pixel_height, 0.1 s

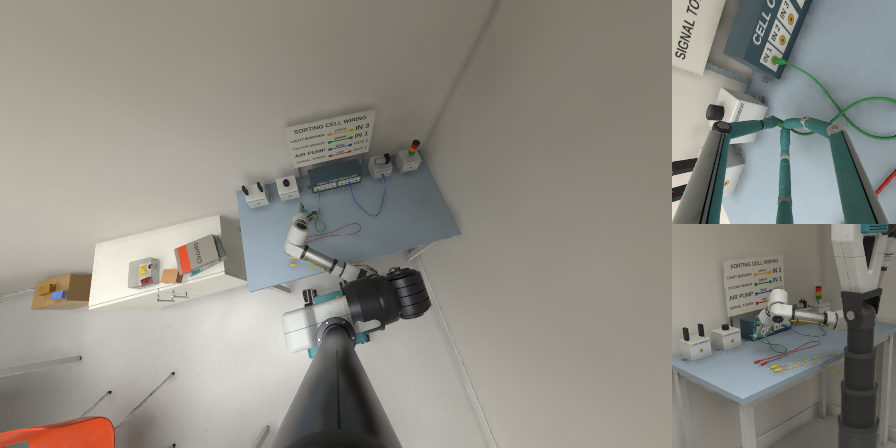R -181 1107 509, -7 71 70, 8 70 -71, 7, tips 0 -16 200, 7 2 198, -4 4 198. Base. Camera 1179, 0 93 36, 100 0 0

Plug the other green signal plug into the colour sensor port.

R293207060498484500493t500500500i491499497m508499497 B500500500
